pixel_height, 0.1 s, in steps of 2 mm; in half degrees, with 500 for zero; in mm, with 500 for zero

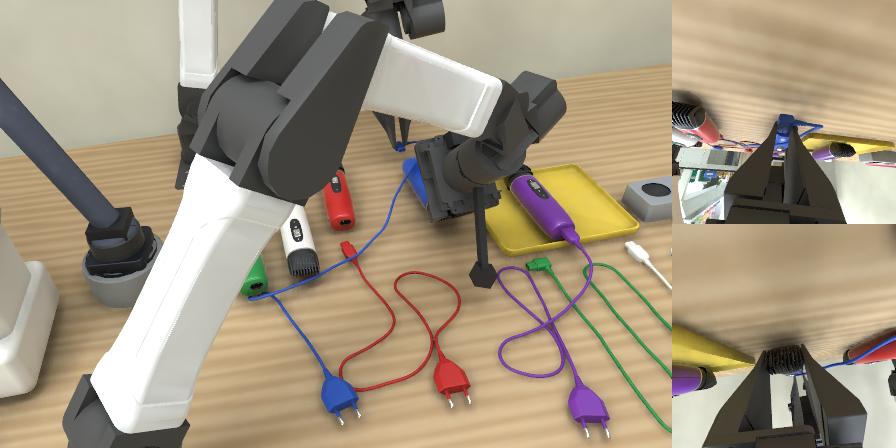R 132 468 586, -18 70 69, -97 0 -25, 38. L 80 448 760, 18 79 -59, 97 -6 21, 15. Camera 1266, -3 63 77, 100 5 0

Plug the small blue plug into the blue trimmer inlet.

R445214399500500500490 L397140408500500500490
